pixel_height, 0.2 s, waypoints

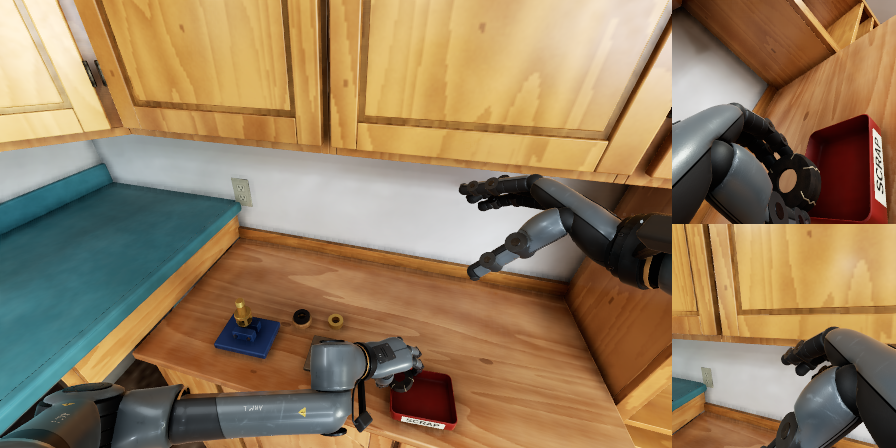R 177 209 304, -65 64 42, 20 -38 90, 96, tips 17 -13 122, 29 106 123, 6 107 125, -18 107 121. L 137 620 344, 23 95 23, -88 30 -36, 49, tips 15 -12 123, 26 -79 125, 6 -77 125, -14 -43 56. Base. Camera 723, 0 55 83, 100 0 0

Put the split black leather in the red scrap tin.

R475227514500500500500 L415382094503511499485t501485498i499507499m500507499r500500500 B500500500
